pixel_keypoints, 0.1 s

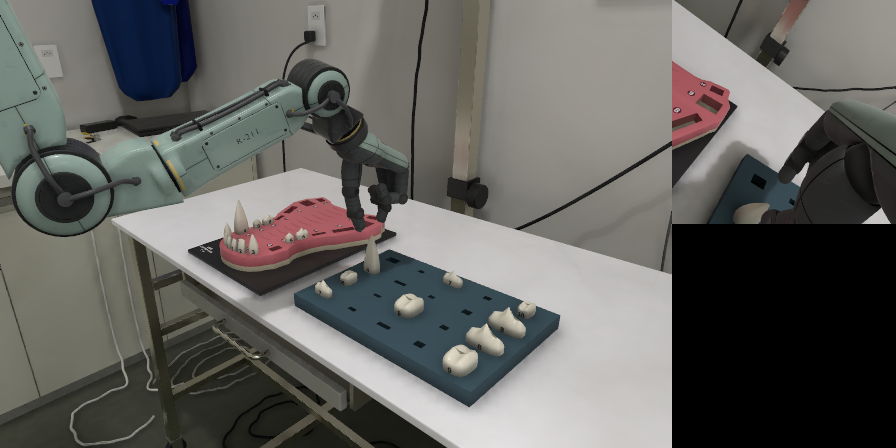R 60 -12 879, 2 92 38, 76 -26 60, 17, tips 19 30 149, 20 82 150, 8 52 89, -13 48 80. Camera 1209, -3 -93 -38

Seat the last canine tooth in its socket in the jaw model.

R535397504526503501544494504t500500500i500500500m500500499r500500500
